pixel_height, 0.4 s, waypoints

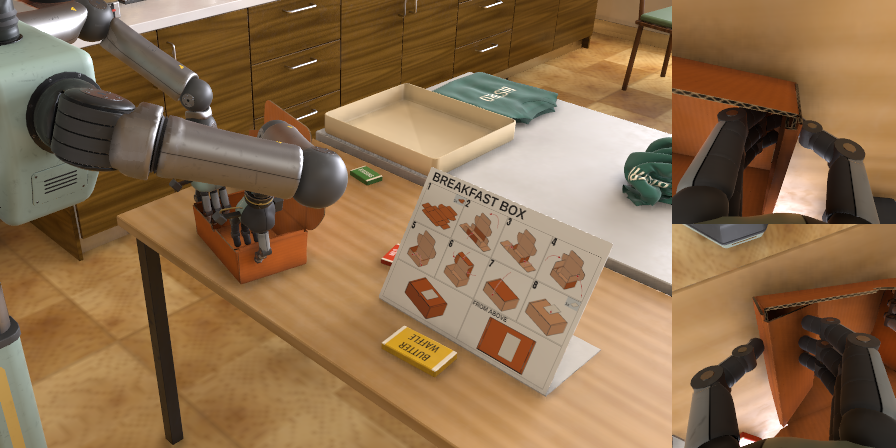R -182 935 1487, -16 95 26, -49 -30 82, 36, tips 0 -30 145, 23 27 147, 0 24 146, -23 24 146. L -303 976 1681, 3 100 -5, -61 6 79, 3, tips 0 13 141, 23 -5 147, 0 -8 146, -23 -11 144. Base. Camera 1011, 0 51 86, 100 0 0

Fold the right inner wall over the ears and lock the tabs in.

R253257047475500485480t500507499i500496499m500498500r500499500 L210221025500500500497t500485494i500515492m500511496r500505499 B500500500
